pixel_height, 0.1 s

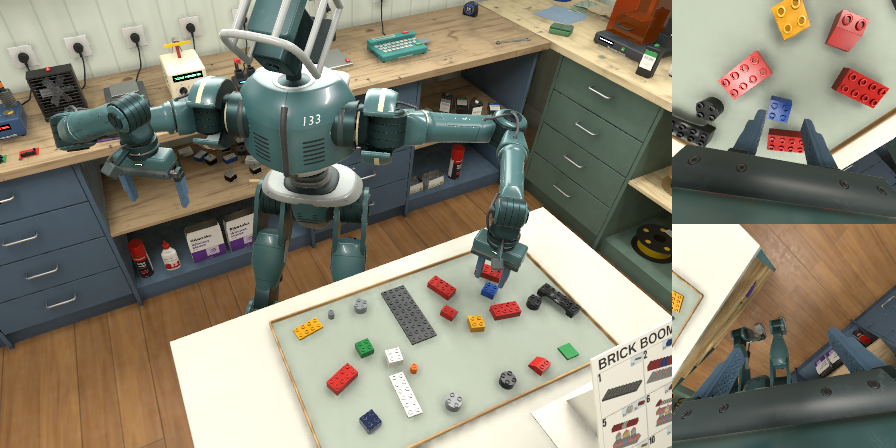R -397 672 807, 0 100 0, -98 0 18, 110. L 355 897 762, 0 100 0, -82 0 57, 46. Base. Camera 958, -1 68 73, 100 2 0

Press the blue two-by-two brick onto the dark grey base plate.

R158197286 L490276060500502500500 B500500500
